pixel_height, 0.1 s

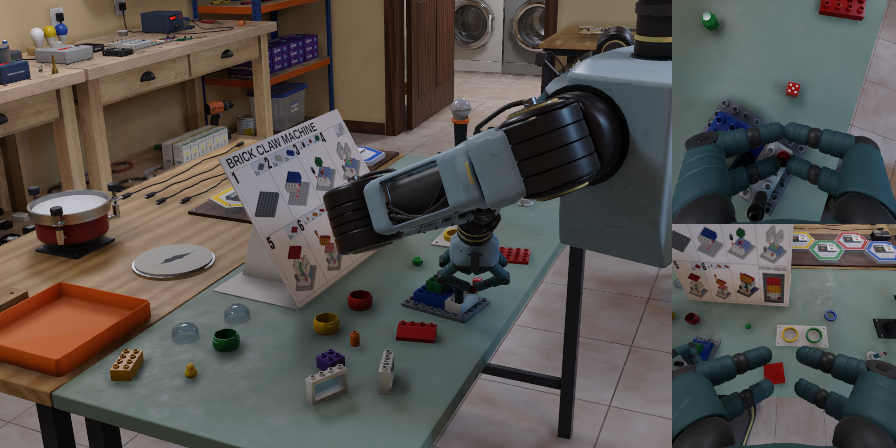R 353 410 1606, -63 72 29, 41 0 91, 20, tips 19 -18 109, 19 18 109, -19 18 109, -19 -18 109. L 222 638 1390, 5 89 45, 99 0 -13, 0, tips 19 7 108, 19 -7 108, -19 -11 108, -19 11 108. Base. Camera 669, -1 35 94, 100 4 0

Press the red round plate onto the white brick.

R525127258500500500501t500500500i500499500m500500500r500500500 L471283032501500500500t500499500i500501500m500504499r500496499
